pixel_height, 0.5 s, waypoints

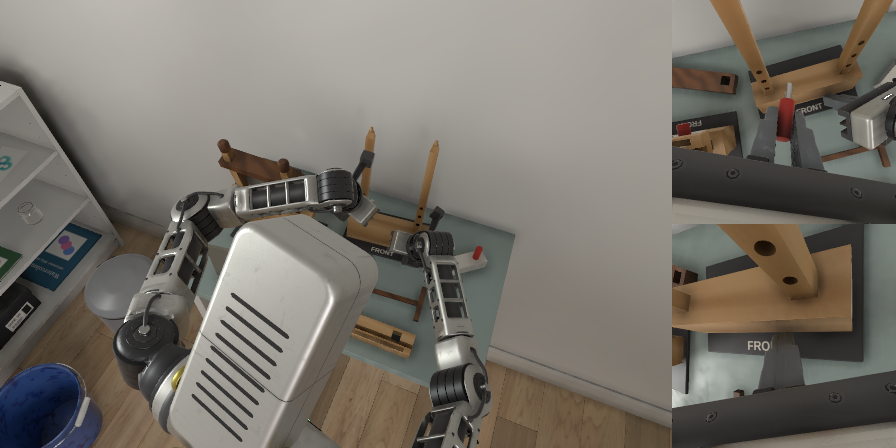R 144 969 642, -23 82 53, 94 33 -10, 0. L 46 819 651, 26 85 46, 70 16 -70, 15. Base. Camera 1006, -1 80 59, 100 1 0

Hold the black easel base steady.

R399247038500500500501 L355215142503454462486 B500500500
